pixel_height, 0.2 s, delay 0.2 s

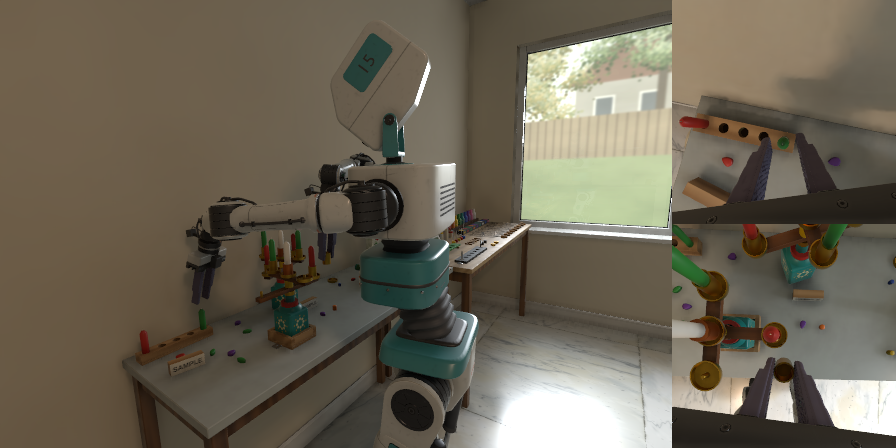R -44 278 1094, -11 99 12, 72 0 70, 26. L -455 396 1075, -29 95 11, 32 -1 95, 36. Base. Camera 528, -1 16 99, 100 4 0

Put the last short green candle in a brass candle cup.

R306255270500489500474 L198298125500500500500 B500500500
